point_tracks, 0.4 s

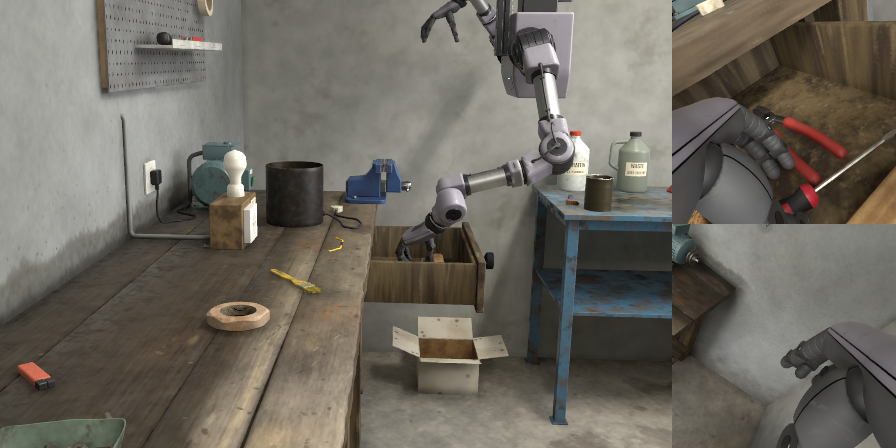R 381 -674 2800, -1 98 21, -100 -2 8, 96, tips 15 -12 123, 26 105 124, 5 106 125, -16 106 122, -40 102 103. L 235 104 2222, 6 89 45, 91 14 -39, 39, tips 15 -20 124, 23 -74 125, 5 -74 125, -13 -75 122, -34 -74 109. Base. Camera 1327, 1 -98 -21
0: (440.6, 3.9, 2.775)
1: (455.6, 38.1, 2.796)
2: (423.5, 38.0, 2.804)
3: (0.015, -0.012, 0.123)
4: (0.026, 0.105, 0.124)
5: (0.005, 0.106, 0.125)
6: (-0.016, 0.106, 0.122)
7: (-0.040, 0.102, 0.103)
10: (415.8, 222.0, 2.168)
11: (426.1, 260.6, 2.211)
12: (406.5, 257.4, 2.234)
13: (0.015, -0.020, 0.124)
14: (0.023, -0.074, 0.125)
15: (0.005, -0.074, 0.125)
16: (-0.013, -0.075, 0.122)
17: (-0.034, -0.074, 0.109)
base: (0.000, 0.000, 0.000)

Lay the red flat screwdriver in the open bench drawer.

0: (440.7, 3.9, 2.775)
1: (455.6, 38.1, 2.795)
2: (423.5, 38.0, 2.804)
10: (416.7, 194.6, 2.151)
11: (428.7, 234.3, 2.192)
12: (405.7, 230.9, 2.219)
13: (0.015, -0.016, 0.124)
14: (0.023, -0.078, 0.125)
15: (0.005, -0.078, 0.125)
16: (-0.013, -0.078, 0.122)
17: (-0.034, -0.079, 0.110)
